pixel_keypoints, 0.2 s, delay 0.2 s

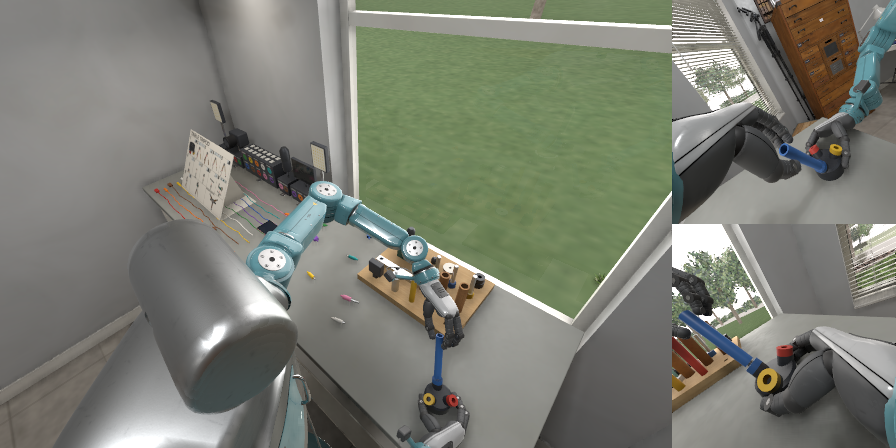R 254 434 771, 8 -33 94, 100 -1 -9, 60, tips 15 8 124, 24 84 125, 6 82 125. L 251 278 759, 2 97 23, -54 -18 82, 27, tips 15 -26 124, 24 -68 125, 6 -68 125. Base. Camera 863, -6 -76 -65

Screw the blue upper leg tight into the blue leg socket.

R614832500588759499614761501t502520498i499489500m500490498 L603601501590664493613674505t500500500i500500500m500501500 B500500500
